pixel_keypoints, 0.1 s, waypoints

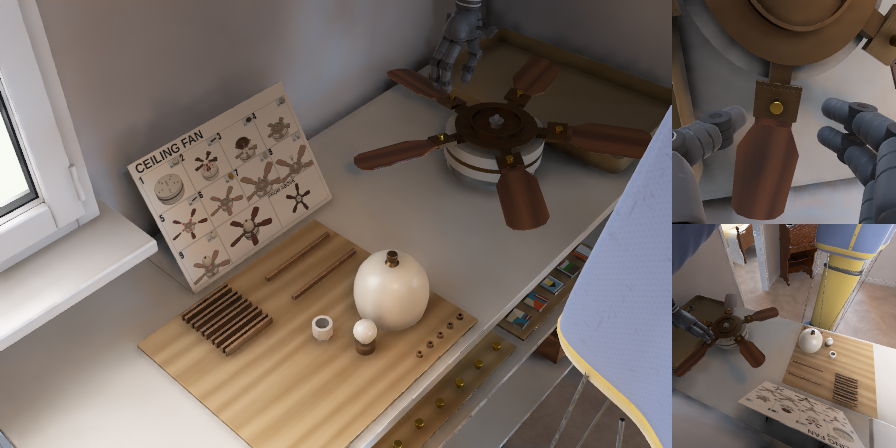R 291 -355 1925, -10 85 52, -69 31 -65, 70, tips 0 -47 175, 15 45 176, -15 45 176. Base. Camera 1996, -3 -75 -66

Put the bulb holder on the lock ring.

R624203483626270483605280485t500501500i500500500m500500500 B500500500
